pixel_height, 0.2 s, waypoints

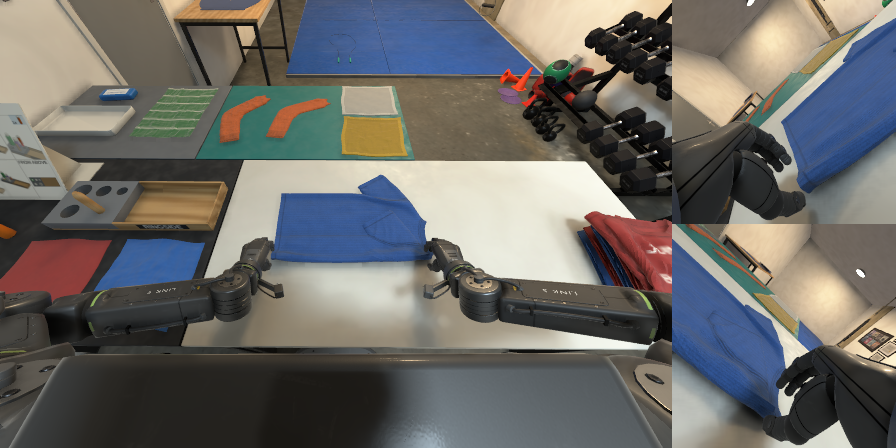R 256 564 259, 0 96 29, 1 -29 96, 31, tips 12 18 104, 18 61 105, 3 61 105, -11 61 102, -23 63 92. L -182 564 261, 0 96 29, 0 29 -96, 31, tips 12 -17 105, 17 -61 105, 3 -61 106, -11 -62 102, -24 -63 92. Base. Head 0 57. Camera 622, 0 84 55, 100 0 0

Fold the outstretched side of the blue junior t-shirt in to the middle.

R430252073489500500501t500500500i500501500m500500500r500501500l500500500 L268252073489500500501t500500500i500500500m500500500r500500500l500500500 B500500500
